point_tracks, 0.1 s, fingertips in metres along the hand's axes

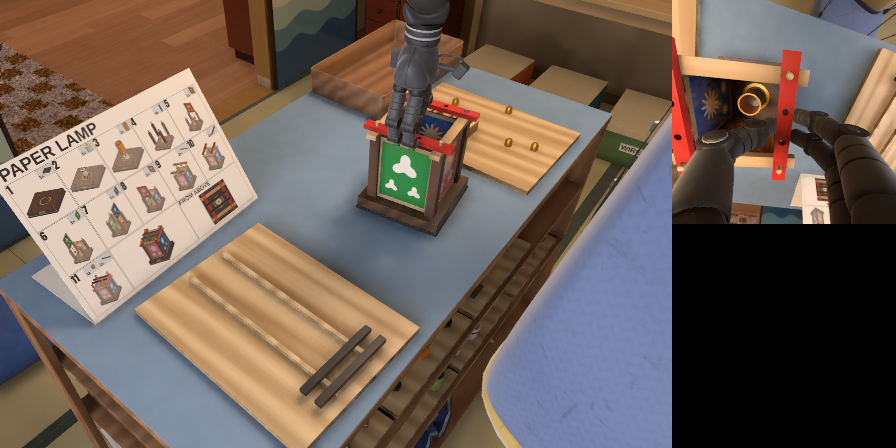R 137 -169 1057, -4 77 64, -46 55 -69, 15, tips 0 -19 176, 15 18 177, -15 17 178. Base. Camera 797, 0 -74 -68
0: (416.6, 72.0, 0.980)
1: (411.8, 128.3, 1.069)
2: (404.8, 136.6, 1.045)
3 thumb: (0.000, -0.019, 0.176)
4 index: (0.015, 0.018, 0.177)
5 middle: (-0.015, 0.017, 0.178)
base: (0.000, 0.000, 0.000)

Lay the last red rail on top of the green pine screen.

0: (416.6, 72.8, 0.982)
1: (412.1, 128.6, 1.072)
2: (404.5, 137.6, 1.045)
3 thumb: (0.000, -0.021, 0.176)
4 index: (0.015, 0.021, 0.177)
5 middle: (-0.015, 0.020, 0.178)
